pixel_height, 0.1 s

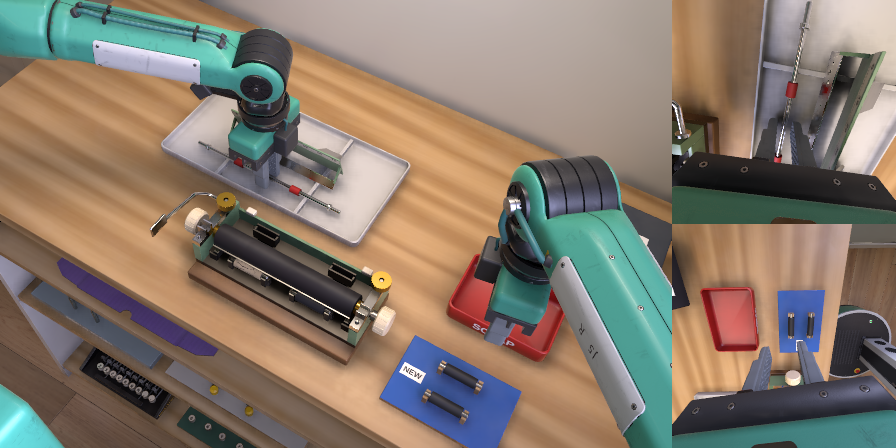R 212 655 354, -1 100 0, -36 -1 -93, 34. L -63 792 661, 0 100 0, 51 0 86, 18. Base. Camera 812, 4 81 59, 100 -5 0

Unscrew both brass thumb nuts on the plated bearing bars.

R499317158 L267172024500500500500 B500500500
